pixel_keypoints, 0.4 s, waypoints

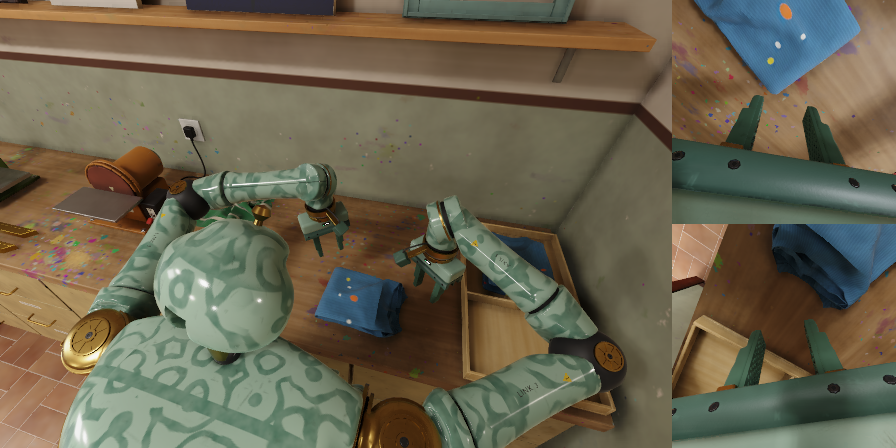R 205 147 708, 0 75 66, -52 -57 64, 43. L -15 61 799, 14 72 68, -94 32 -14, 44. Base. Camera 738, -1 -73 -68

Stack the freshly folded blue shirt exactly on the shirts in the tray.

R601534529602604523578576522 L466497482464558475485533503 B500500500
